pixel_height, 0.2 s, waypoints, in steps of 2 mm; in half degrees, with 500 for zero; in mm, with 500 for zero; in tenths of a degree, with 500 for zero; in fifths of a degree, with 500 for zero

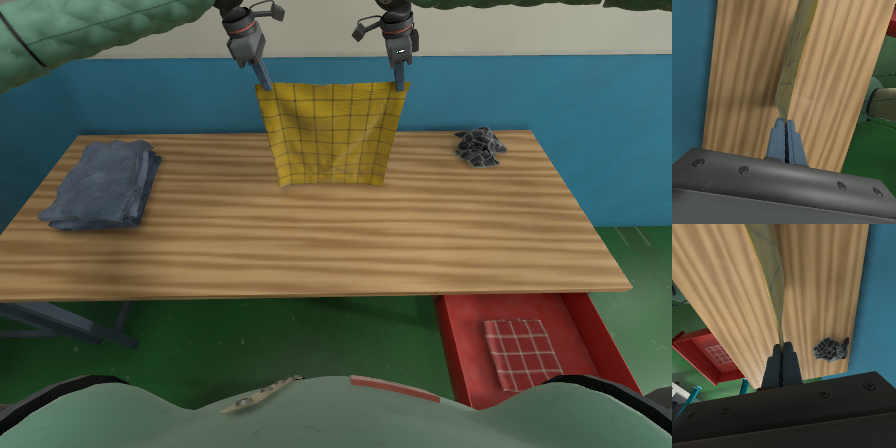R 162 388 701, 23 97 0, -1 0 100, 2. L -174 387 701, 23 97 0, 1 0 -100, 2. Base. Head 0 54. Camera 1582, 0 82 57, 100 0 0

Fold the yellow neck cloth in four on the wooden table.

R400092594500500500498 L265092593500500500499 B500500500 E500499
